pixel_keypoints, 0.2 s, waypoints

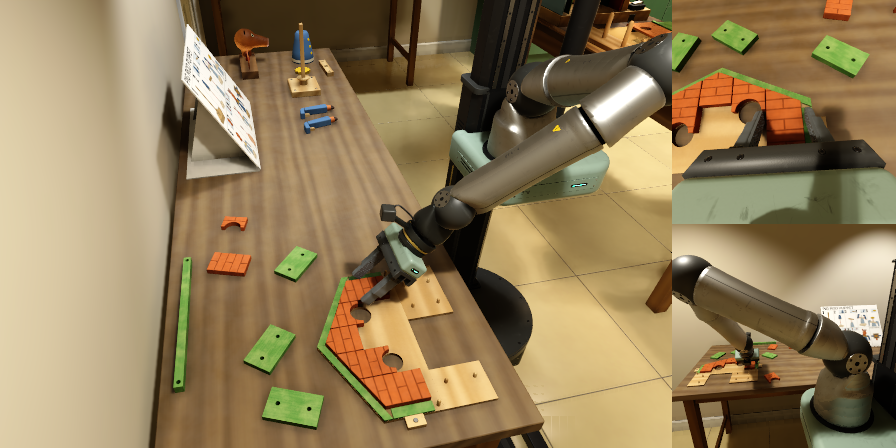R 54 116 905, -68 65 35, -20 -62 76, 58. Base. Camera 690, 0 -77 -63

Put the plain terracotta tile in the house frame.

R573529499533614495521565503
